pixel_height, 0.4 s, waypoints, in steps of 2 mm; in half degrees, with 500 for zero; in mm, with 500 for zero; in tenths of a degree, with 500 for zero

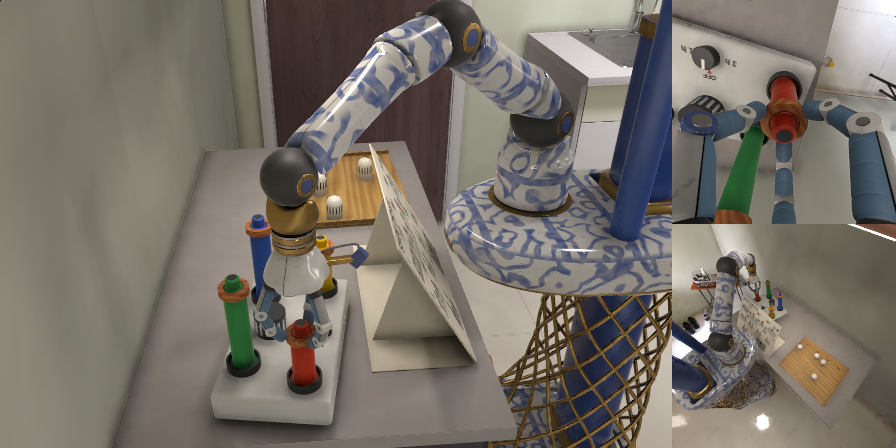R -69 591 688, 0 100 0, -33 0 -94, 41, tips 0 -28 146, 25 14 146, -25 14 146. Base. Camera 1552, -2 51 86, 100 3 0

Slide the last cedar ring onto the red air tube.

R300329480500500500506t500497500i503502500m497502500 B500500500
